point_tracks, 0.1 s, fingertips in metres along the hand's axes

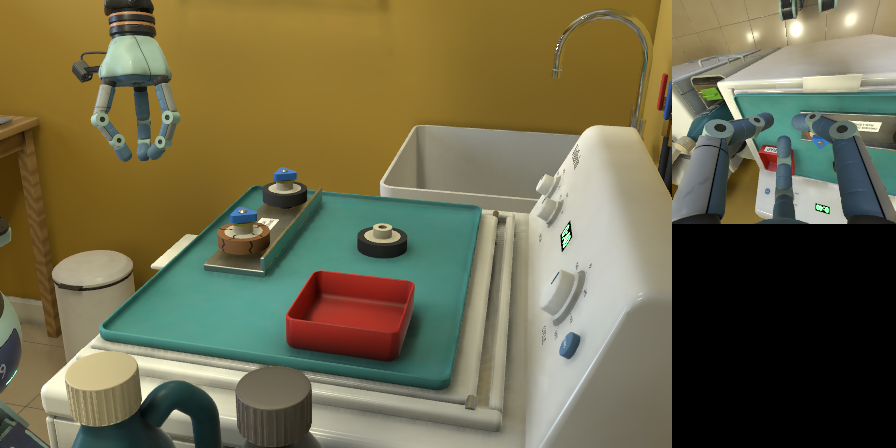R -261 -98 975, 5 100 8, 79 -9 61, 24, tips 0 -22 146, 16 9 145, -16 9 145. Base. Camera 1379, 1 -93 -38
0: (134.0, 59.5, 0.966)
1: (125.0, 150.5, 0.962)
2: (155.9, 149.6, 0.989)
3 thumb: (0.000, -0.022, 0.146)
4 index: (0.016, 0.009, 0.145)
5 middle: (-0.016, 0.009, 0.145)
base: (0.000, 0.000, 0.000)

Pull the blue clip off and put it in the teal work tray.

0: (142.1, 58.5, 0.963)
1: (136.3, 151.5, 0.972)
2: (176.7, 145.9, 0.993)
3 thumb: (0.000, -0.025, 0.147)
4 index: (0.022, 0.013, 0.146)
5 middle: (-0.022, 0.013, 0.146)
